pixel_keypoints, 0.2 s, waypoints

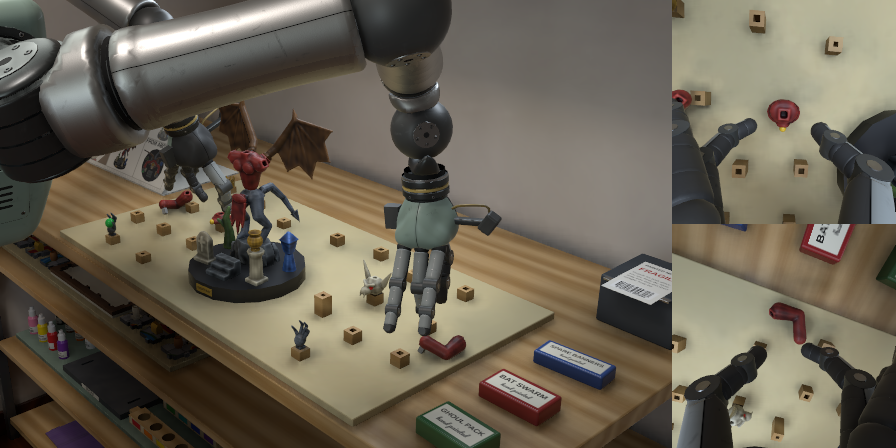R 129 101 1197, 10 94 33, -41 34 -85, 34, tips 0 -27 145, 23 103 129, 0 25 147, -23 101 131. L -211 -43 1560, 26 78 57, 66 28 -69, 54, tips 0 37 145, 23 -98 133, 0 -35 147, -23 -102 129. Base. Camera 638, 0 -92 -39

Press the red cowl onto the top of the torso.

R584510488600625486587650489t500500500i500500500m500500500r500503497 L355377501391472501366455501t500500500i500494494m500500500r500500501 B500500500
